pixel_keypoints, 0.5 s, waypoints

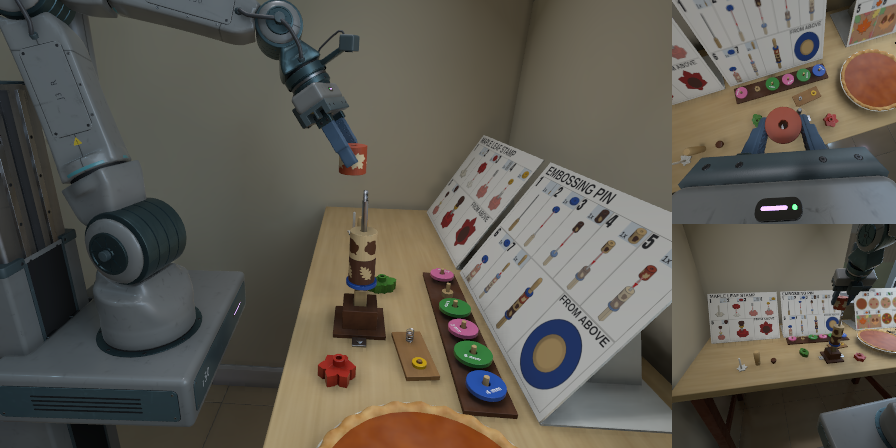R 27 -111 638, 52 84 14, -27 32 -91, 43. Camera 409, 3 -94 -34

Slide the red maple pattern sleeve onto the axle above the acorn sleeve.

R488308452532405448525415459
